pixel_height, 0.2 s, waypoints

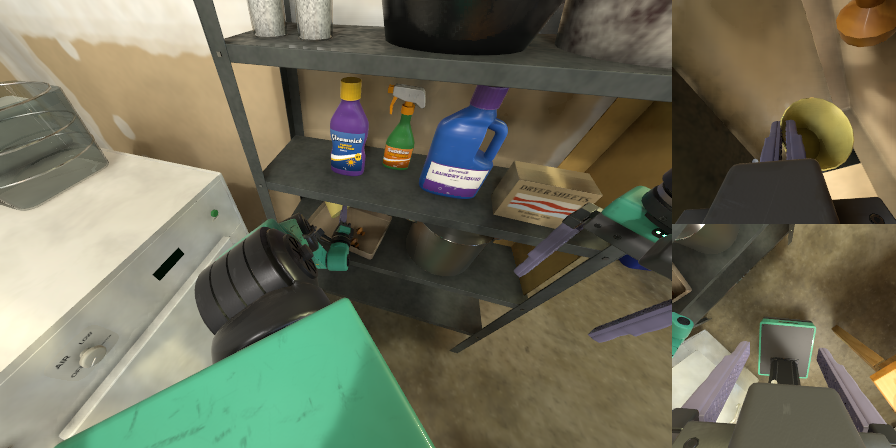R 276 264 116, 0 100 0, 46 0 -89, 80. L 31 600 626, 10 -11 99, -33 93 14, 4. Camera 707, 0 75 67, 100 0 0

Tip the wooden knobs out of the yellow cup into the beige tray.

R560296443500500500500 L343206107505501506496
